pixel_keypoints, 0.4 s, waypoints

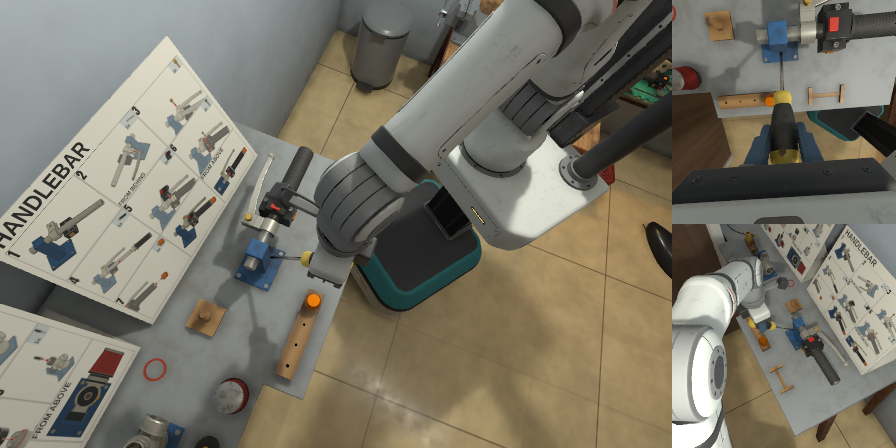R -8 57 562, -14 37 92, 34 -85 40, 32. Camera 745, 13 -38 -92

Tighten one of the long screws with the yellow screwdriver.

R427443424428510450434492428
